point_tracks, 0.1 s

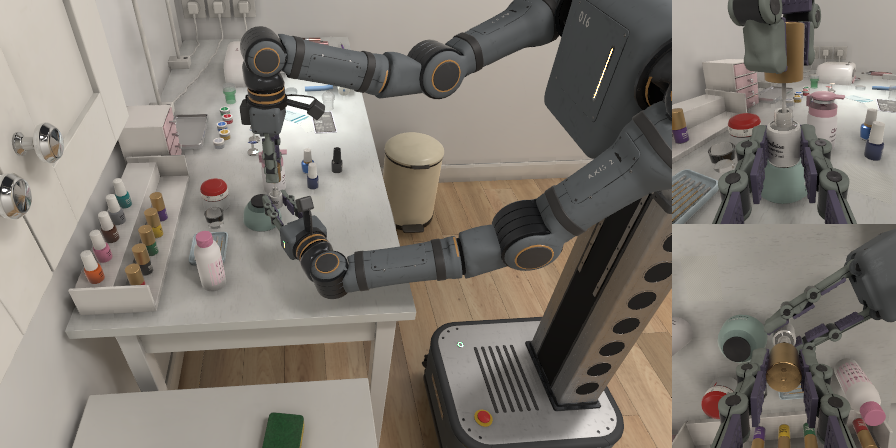R -120 -107 960, -1 75 66, -6 66 -75, 25. L -119 -45 1008, -49 -58 65, 87 -32 37, 24. Camera 746, 1 -75 -66
0: (267.3, 111.3, 0.881)
1: (274.3, 160.8, 0.977)
2: (270.7, 174.2, 0.943)
10: (302.7, 236.4, 0.930)
11: (286.1, 197.5, 1.016)
12: (266.0, 204.2, 1.000)

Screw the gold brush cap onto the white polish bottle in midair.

0: (268.4, 121.9, 0.894)
1: (274.1, 173.3, 0.981)
2: (272.5, 179.3, 0.966)
10: (302.6, 236.3, 0.930)
11: (280.7, 199.3, 1.012)
12: (271.6, 202.3, 1.005)
